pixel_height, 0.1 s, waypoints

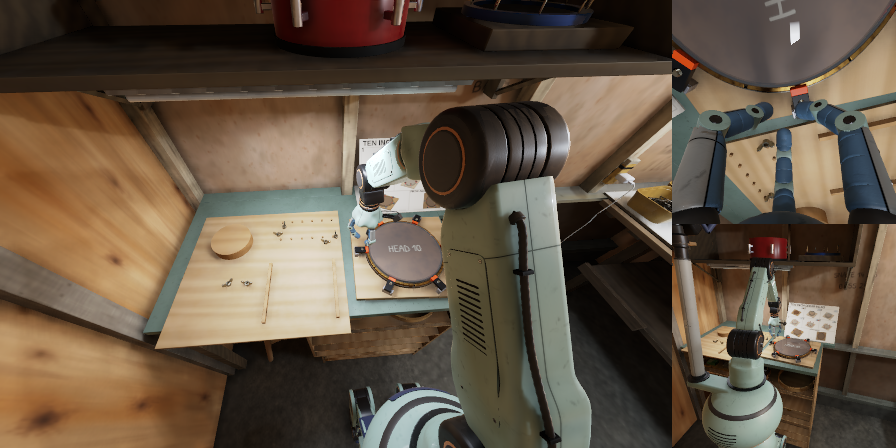R 98 616 463, 1 100 -1, -68 0 -74, 27, tips 0 -22 146, 19 11 146, -19 11 147. Base. Head -5 50. Camera 707, 0 77 64, 100 0 0

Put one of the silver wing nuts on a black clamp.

R339234083500467501499t500500500i500500500m500500500 B500500500 E500500
